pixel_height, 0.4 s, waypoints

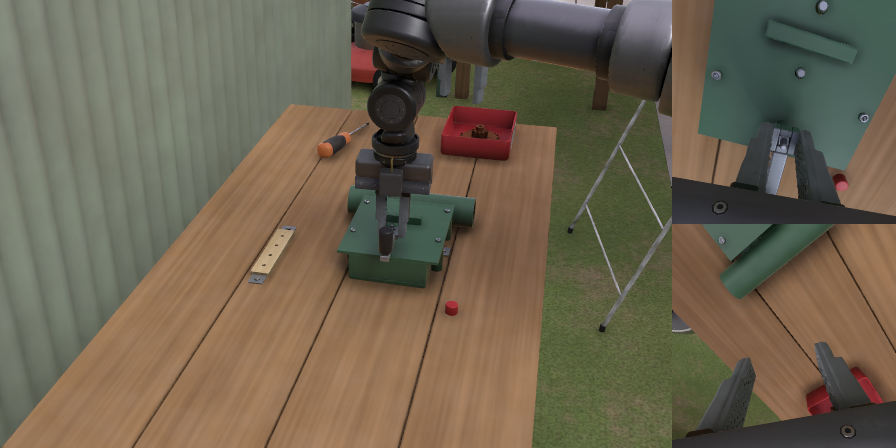R 211 509 1361, 0 100 0, -78 0 62, 54. L 80 638 1116, -1 100 0, 98 1 -20, 21. Base. Camera 721, -1 49 87, 100 1 0

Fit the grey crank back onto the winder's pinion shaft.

R461091212499500500500 L391227083500500500523 B500500500
